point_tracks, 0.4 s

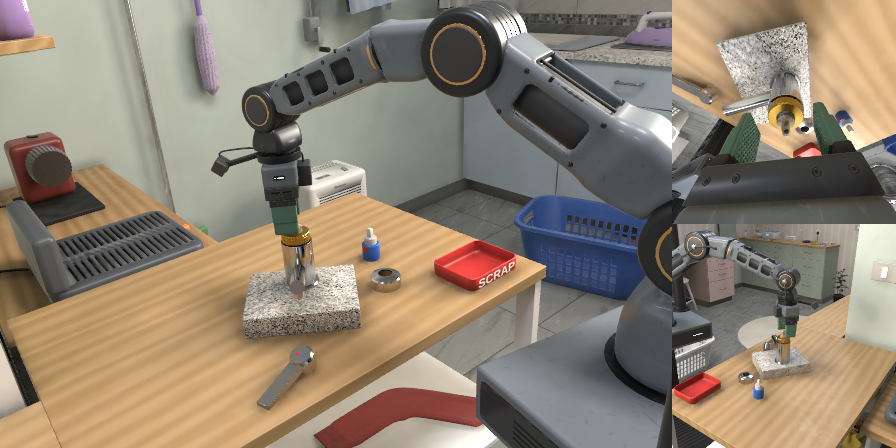R -81 -11 952, 9 91 41, -4 -41 91, 66. Camera 546, -8 -91 -42
0: (277.2, 146.9, 0.903)
1: (285.3, 226.9, 0.913)
2: (287.3, 206.3, 0.992)

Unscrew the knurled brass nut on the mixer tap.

0: (286.2, 162.7, 0.915)
1: (294.1, 241.5, 0.925)
2: (295.3, 219.9, 1.004)
